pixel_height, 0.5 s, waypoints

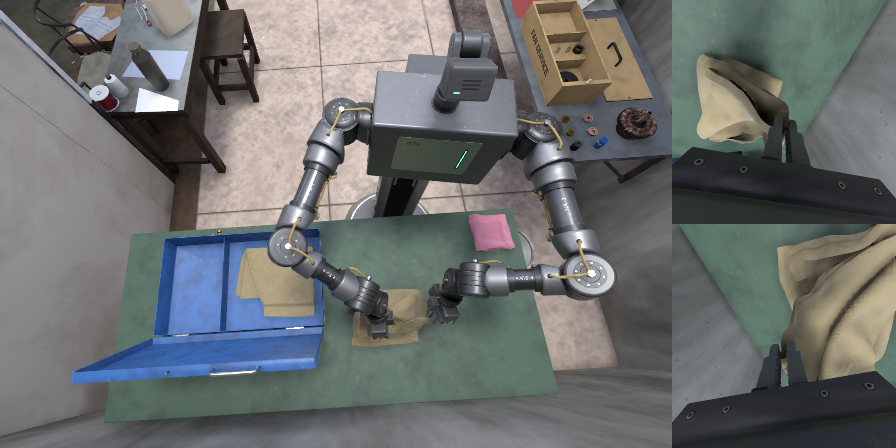R 125 1165 40, 25 89 -38, 4 38 92, 10. L 274 1133 79, -20 89 -40, 14 -38 -91, 7. Base. Camera 1333, -3 94 34, 100 3 0

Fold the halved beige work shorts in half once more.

R384334161500500500496 L431320196500500500498 B500500500
